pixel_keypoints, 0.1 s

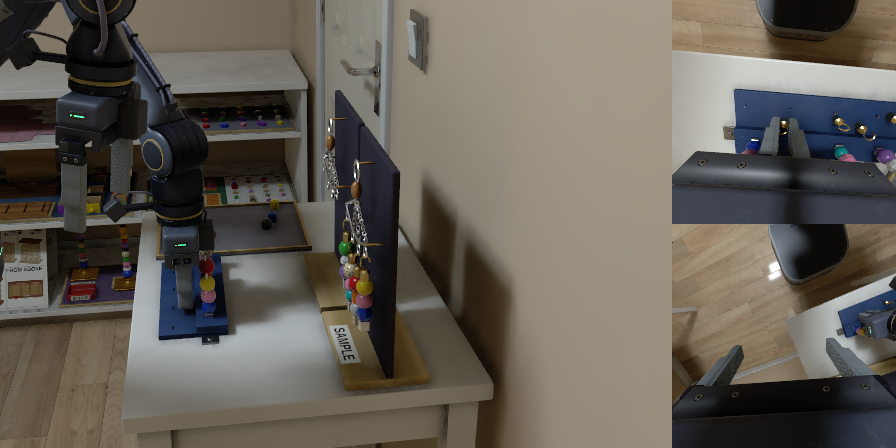R -253 -26 914, -12 92 38, 14 -36 92, 110. L -216 105 1232, 0 92 38, -16 -38 91, 11. Base. Camera 594, 0 -92 -38

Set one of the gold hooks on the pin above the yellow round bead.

R266299500 L343467491349580488349589496 B500500500
